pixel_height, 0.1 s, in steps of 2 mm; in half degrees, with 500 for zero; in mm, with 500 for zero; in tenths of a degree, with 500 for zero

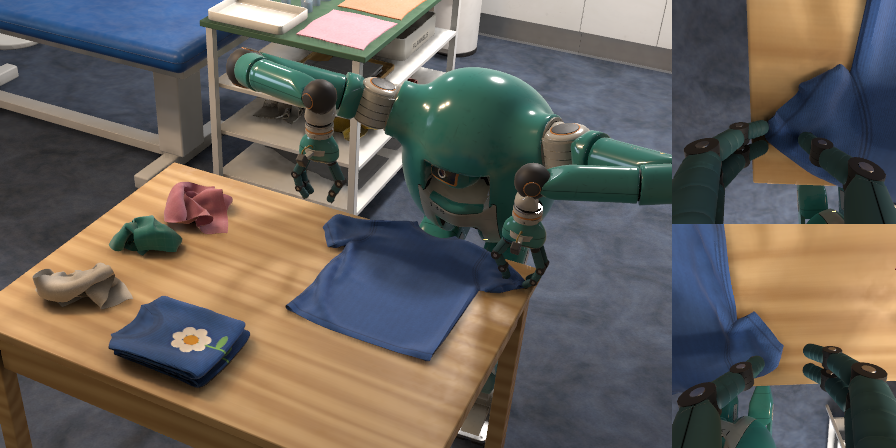R -11 1091 1789, 1 100 0, -89 1 45, 40, tips 0 -29 146, 12 28 147, -12 27 147. L 414 1180 1615, 0 100 0, -89 0 45, 30, tips 0 23 145, 12 -24 146, -12 -24 146. Base. Camera 1978, 1 55 84, 100 -2 0

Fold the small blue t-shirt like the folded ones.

R318192443500500500501t500500500i500500500m500500500 L515275398500500500470t500473488i500522492m500522492
